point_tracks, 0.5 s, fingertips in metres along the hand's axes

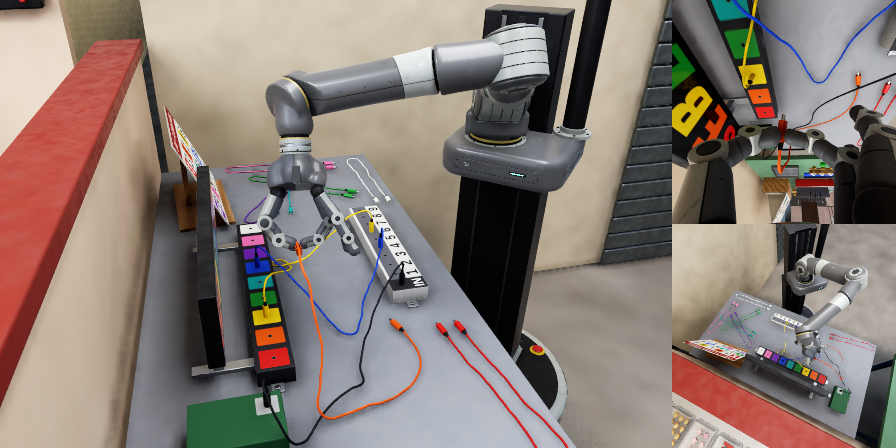R -68 43 1051, 4 100 8, 100 -4 6, 3, tips 0 -16 160, 30 94 176, 0 11 160, -30 100 175. Base. Camera 1535, -1 -88 -48
0: (296.2, 182.3, 1.042)
1: (292.7, 246.0, 1.050)
2: (305.1, 245.4, 1.052)
3 thumb: (0.000, -0.016, 0.160)
4 index: (0.030, 0.094, 0.176)
5 middle: (0.000, 0.011, 0.160)
6 ring: (-0.030, 0.100, 0.175)
base: (0.000, 0.000, 0.000)

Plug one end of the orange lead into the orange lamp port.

0: (269.7, 229.3, 1.070)
1: (263.1, 290.5, 1.029)
2: (273.8, 290.2, 1.030)
3 thumb: (0.000, 0.005, 0.144)
5 middle: (0.000, -0.020, 0.137)
6 ring: (-0.030, 0.099, 0.175)
